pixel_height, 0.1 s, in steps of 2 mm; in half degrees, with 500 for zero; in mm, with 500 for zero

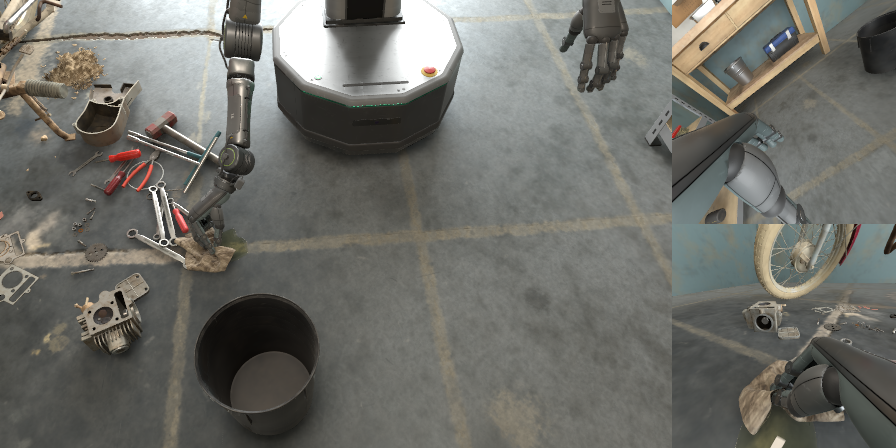R -337 1184 746, 15 80 -58, -95 -5 -32, 0, tips 21 49 149, 31 61 150, 8 58 150, -12 52 65, -27 50 60. L 537 736 944, 0 100 0, -8 0 100, 114, tips 18 13 147, 25 -124 148, 5 -125 149, -15 -125 145, -33 -123 122. Camera 1208, 0 82 57, 100 0 0

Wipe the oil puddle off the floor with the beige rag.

R215256011500500500501t499520492i495487496m499491495r500500501l501500501 L574064236500500500500
